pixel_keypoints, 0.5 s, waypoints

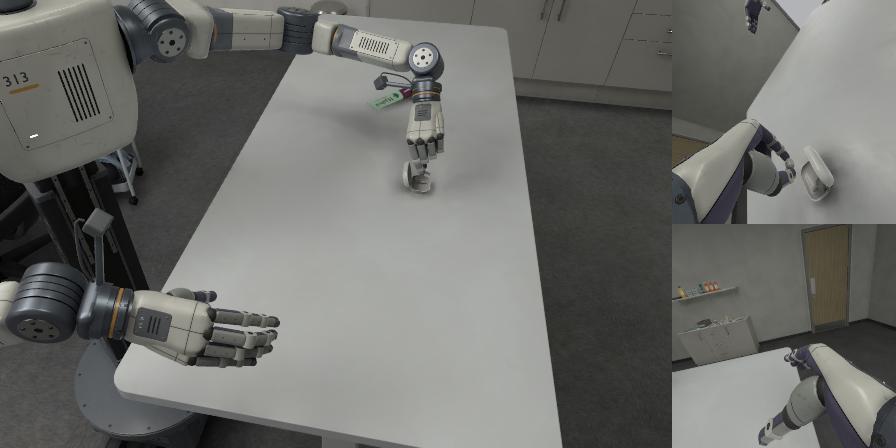R -130 116 686, 56 8 82, 79 25 -56, 96, tips 15 -12 123, 21 106 124, 4 106 125, -13 107 122, -28 104 102. L 190 -126 1139, 20 82 53, 28 -57 77, 4, tips 15 -34 124, 16 -61 125, 7 -45 62, -10 -42 56, -22 -42 51. Base. Camera 745, 1 -74 -68

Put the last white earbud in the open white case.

R327638500 L576355518582425515581431520t502489497i502512496m500500500r500499500l501500500
